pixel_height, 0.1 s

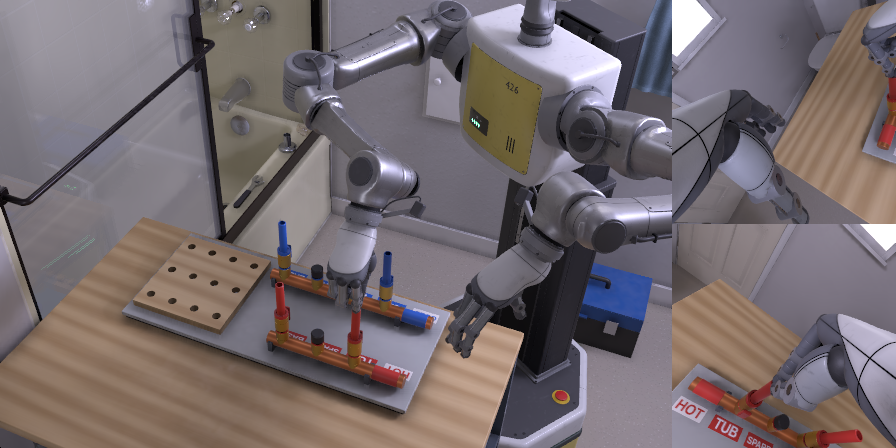R 32 1026 999, -1 100 -1, -41 -2 -91, 0, tips 17 42 134, 19 54 135, 7 47 75, -11 44 66. L 230 925 858, 0 100 0, 86 0 52, 104, tips 9 10 133, 25 -112 135, 6 -113 135, -11 -113 131. Base. Camera 1230, 0 64 76, 100 0 0

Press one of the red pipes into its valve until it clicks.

R354312183501500500501t502514496i501489495m500500498r500501499 L485324304500500500500 B500500500
